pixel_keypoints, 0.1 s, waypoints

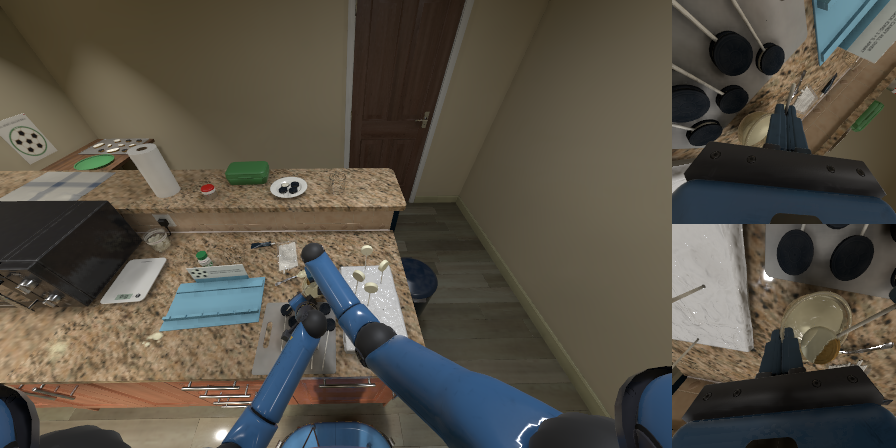R -51 224 894, 10 57 82, -93 34 -12, 5. L -143 278 825, -37 1 93, -55 -81 -21, 3. Base. Camera 1775, 0 -72 -69

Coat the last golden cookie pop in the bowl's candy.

R482563501488580499485583500 L464625499459610506466618504 B500499500
